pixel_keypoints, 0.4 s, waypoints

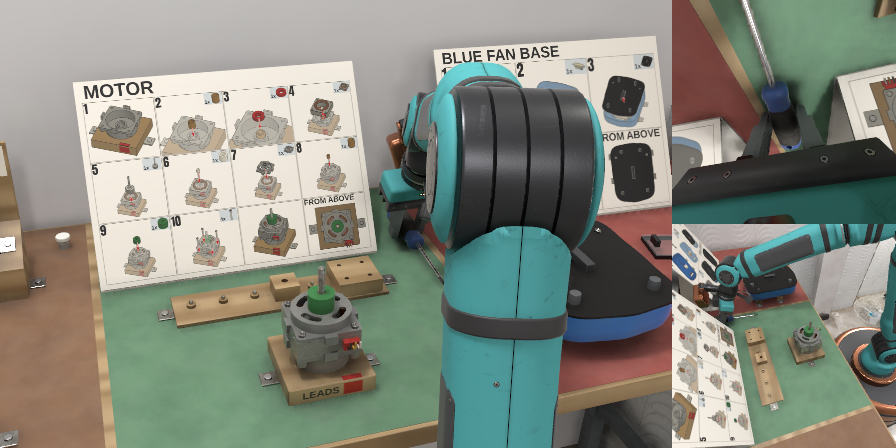R 114 6 1303, -12 65 75, -95 14 -27, 33. Camera 655, 2 -87 -49

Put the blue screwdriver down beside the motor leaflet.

R584427501588499502550508499
